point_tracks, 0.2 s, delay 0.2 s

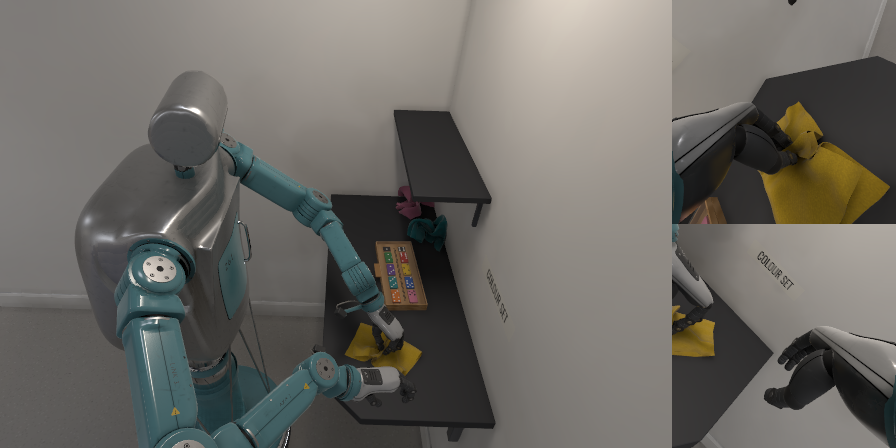R 118 375 889, 31 72 63, 94 -34 -8, 42, tips 15 18 124, 21 75 125, 4 75 125. L 133 336 1112, -2 79 61, -84 -35 42, 0, tips 14 -37 124, 21 -51 125, 4 -52 125. Base. Camera 961, 3 -79 -61
0: (375.8, 369.4, 0.814)
1: (376.0, 401.2, 0.891)
2: (403.3, 392.5, 0.886)
3: (0.015, 0.018, 0.124)
4: (0.021, 0.075, 0.125)
5: (0.004, 0.075, 0.125)
10: (388.8, 319.0, 1.039)
11: (381.0, 346.0, 1.116)
12: (387.6, 349.5, 1.108)
13: (0.014, -0.037, 0.124)
14: (0.021, -0.051, 0.125)
15: (0.004, -0.052, 0.125)
base: (0.000, 0.000, 0.000)

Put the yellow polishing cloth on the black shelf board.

0: (376.0, 369.5, 0.814)
1: (376.1, 401.3, 0.892)
2: (403.5, 392.6, 0.887)
4: (0.021, 0.076, 0.125)
10: (389.1, 315.4, 1.032)
11: (381.0, 342.7, 1.110)
12: (387.6, 346.2, 1.102)
13: (0.021, -0.079, 0.101)
14: (0.018, -0.024, 0.109)
15: (0.005, -0.037, 0.117)
